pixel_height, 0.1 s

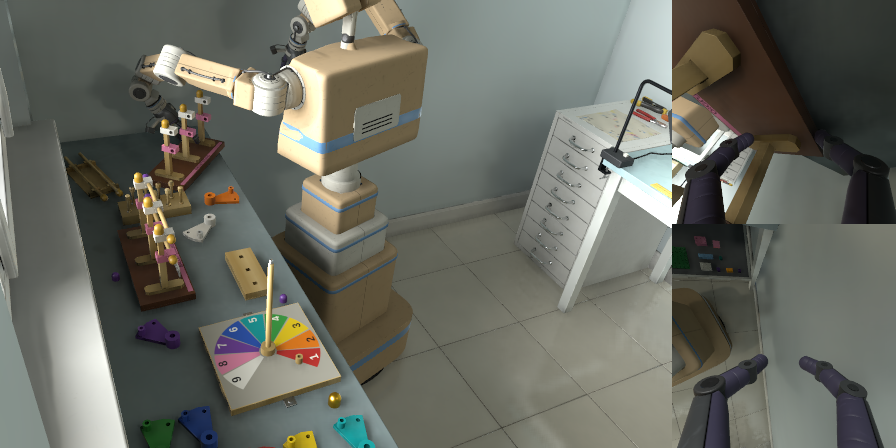R -105 869 2065, -25 93 27, -30 -34 89, 35, tips 0 -27 146, 0 25 146. L -404 1015 1836, 54 82 18, -70 33 63, 70, tips 0 43 146, 0 -43 146. Base. Camera 1051, 5 58 81, 100 -9 0

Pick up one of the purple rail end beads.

R284078181500500500499t500500500i500500500 L188139035500500500499t500500500i500498500 B500500500
